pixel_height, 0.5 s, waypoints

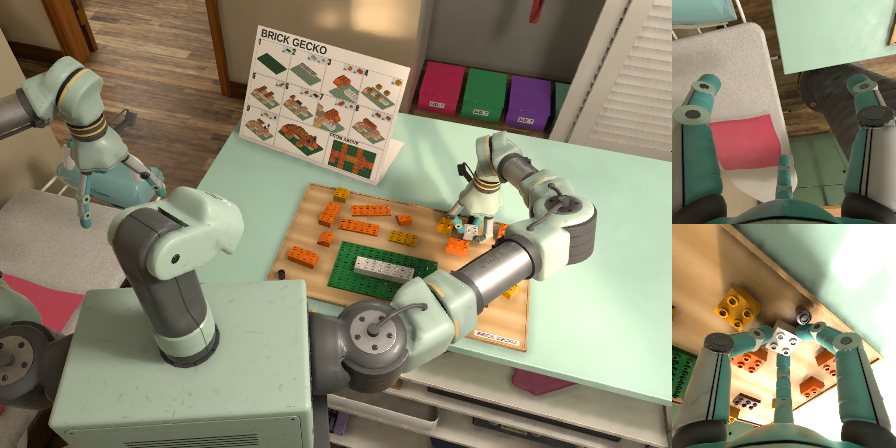R 332 943 793, 1 100 0, 99 -1 -15, 31, tips 0 -22 146, 22 11 146, -21 11 146. L -409 735 702, 0 100 0, 100 0 7, 142, tips 0 82 147, 71 -41 147, -71 -41 147. Base. Camera 970, 1 76 65, 100 -2 0

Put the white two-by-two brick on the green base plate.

R465225070498573501485t500507498i488494495m513495494 L116192235500500500500 B500500500
